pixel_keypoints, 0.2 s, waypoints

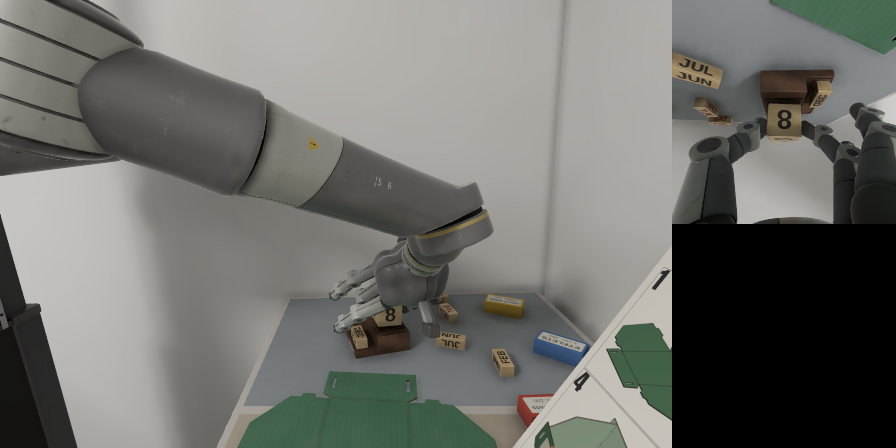R 97 148 678, -14 56 82, -98 2 -18, 37, tips 0 -32 175, 30 94 176, 0 29 178, -30 95 176. Base. Camera 392, -6 -97 -24

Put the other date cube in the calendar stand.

R573577502564620500542621504t500522493i500500500m500468487r500500500 B500500500
